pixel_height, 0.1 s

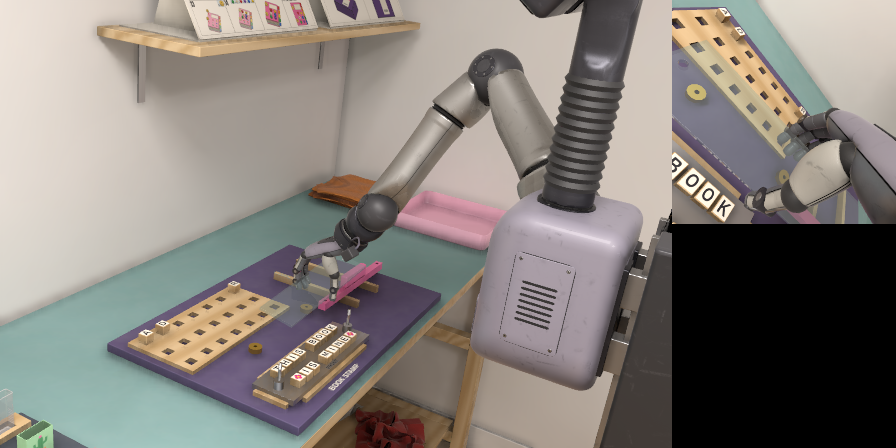R 27 608 1243, 0 100 0, -87 0 49, 53, tips 12 3 105, 17 71 105, 3 66 104, -10 68 102. Base. Camera 726, 4 36 93, 99 -11 0

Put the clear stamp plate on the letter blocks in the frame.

R317307116500500500485t502536494i500477497m500496500r500495500 B500500500
